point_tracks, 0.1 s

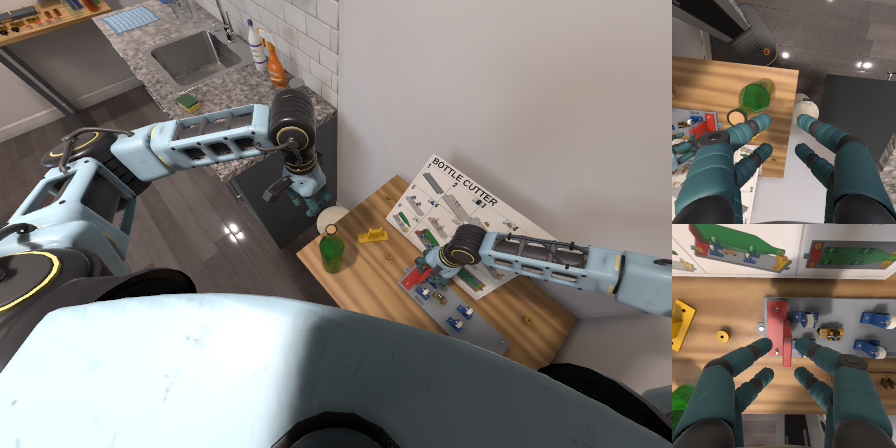R 288 143 685, 0 45 90, 68 66 -33, 22, tips 19 -19 131, 19 19 131, -19 19 131, -19 -19 131. L -64 -52 530, 0 44 90, -73 -61 30, 26, tips 18 21 131, 19 -21 131, -19 -21 131, -19 20 131. Base. Camera 804, 0 -45 -89
0: (446.5, 257.6, 0.578)
1: (423.5, 264.6, 0.692)
2: (434.8, 274.7, 0.678)
3: (0.019, -0.019, 0.131)
4: (0.019, 0.019, 0.131)
5: (-0.019, 0.019, 0.131)
6: (-0.019, -0.019, 0.131)
10: (301.2, 167.2, 0.422)
11: (301.3, 195.3, 0.537)
12: (314.8, 206.5, 0.523)
13: (0.018, 0.021, 0.131)
14: (0.019, -0.021, 0.131)
15: (-0.019, -0.021, 0.131)
16: (-0.019, 0.020, 0.131)
base: (0.000, 0.000, 0.000)

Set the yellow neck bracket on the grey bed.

0: (434.8, 249.8, 0.569)
1: (413.4, 258.3, 0.683)
2: (424.7, 268.3, 0.669)
10: (301.2, 167.1, 0.422)
11: (301.3, 195.2, 0.537)
12: (314.7, 206.5, 0.523)
13: (0.018, 0.021, 0.132)
15: (-0.019, -0.022, 0.131)
16: (-0.019, 0.021, 0.131)
